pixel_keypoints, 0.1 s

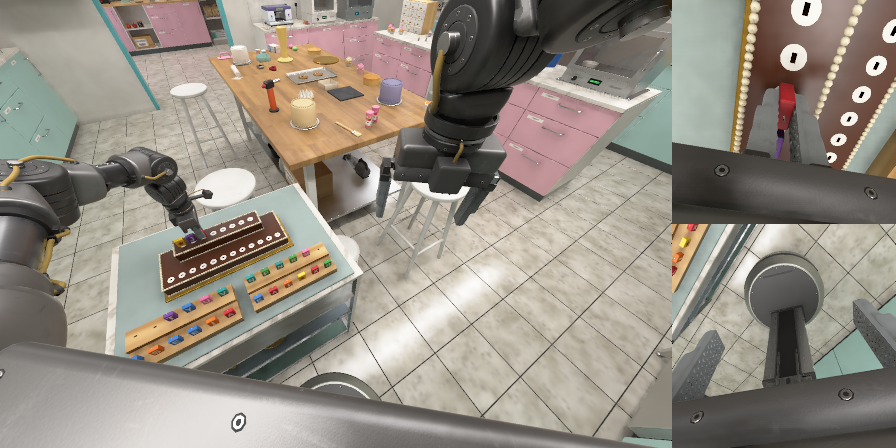R 129 -18 345, 0 64 77, 99 10 -9, 110. L -477 32 790, 0 64 77, 50 66 -56, 11. Camera 751, 0 -64 -77

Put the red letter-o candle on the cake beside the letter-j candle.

R613373501540475501626487500 L347477502367520495364506508
